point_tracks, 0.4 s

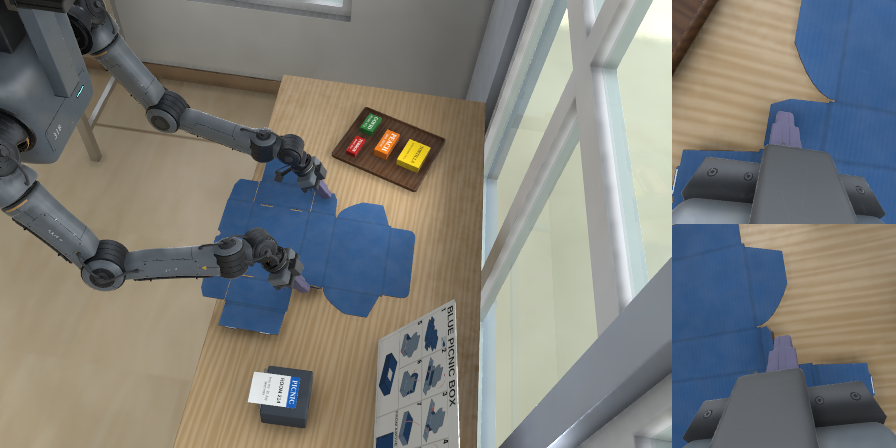R -87 167 1664, 46 56 69, -15 82 -56, 0. L -31 -91 1920, 46 57 68, -15 81 -57, 0. Base. Camera 2324, 4 -57 -82
0: (278.1, 262.9, 1.581)
1: (302.7, 283.0, 1.669)
2: (301.3, 289.6, 1.658)
10: (305.2, 168.3, 1.839)
11: (324.1, 195.6, 1.915)
12: (325.2, 190.4, 1.926)
base: (0.000, 0.000, 0.000)

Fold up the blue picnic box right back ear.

0: (283.5, 244.1, 1.638)
1: (307.5, 261.5, 1.730)
2: (306.2, 268.1, 1.720)
10: (304.4, 169.6, 1.844)
11: (323.1, 197.0, 1.920)
12: (324.2, 191.8, 1.932)
